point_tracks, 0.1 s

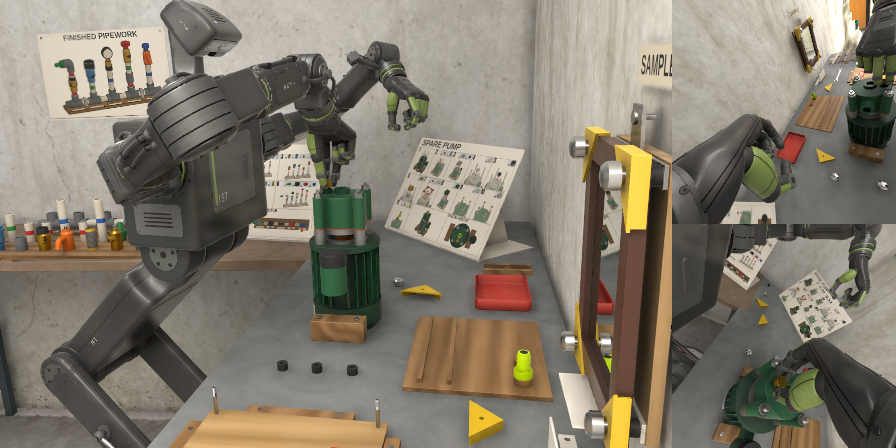R -17 -83 1135, 5 97 25, 37 -25 90, 11, tips 15 32 124, 24 57 125, 6 58 126, -10 40 60, -21 39 55. L 151 -206 1361, -4 100 1, -56 -3 83, 8, tips 18 -30 106, 18 -64 108, 6 -44 74, -10 -40 66, -22 -39 60. Base. Camera 487, -5 -97 -25
0: (322.4, 114.2, 1.105)
1: (322.6, 180.2, 1.121)
2: (328.9, 177.2, 1.149)
3: (0.015, 0.032, 0.124)
4: (0.024, 0.057, 0.125)
5: (0.006, 0.058, 0.126)
6: (-0.010, 0.040, 0.060)
7: (-0.021, 0.039, 0.055)
10: (404.3, 78.5, 1.359)
11: (397.9, 132.3, 1.372)
12: (406.1, 131.1, 1.349)
13: (0.018, -0.030, 0.106)
14: (0.018, -0.064, 0.108)
15: (0.006, -0.044, 0.074)
16: (-0.010, -0.040, 0.066)
17: (-0.022, -0.039, 0.060)
base: (0.000, 0.000, 0.000)

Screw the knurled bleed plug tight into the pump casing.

0: (322.6, 114.2, 1.105)
1: (322.6, 179.6, 1.127)
2: (329.0, 177.8, 1.143)
3: (0.016, 0.045, 0.121)
4: (0.023, 0.052, 0.124)
5: (0.006, 0.050, 0.122)
6: (-0.010, 0.040, 0.059)
7: (-0.021, 0.039, 0.053)
10: (404.2, 78.4, 1.359)
11: (397.8, 132.2, 1.372)
12: (406.1, 131.0, 1.349)
13: (0.018, -0.030, 0.107)
17: (-0.021, -0.039, 0.060)
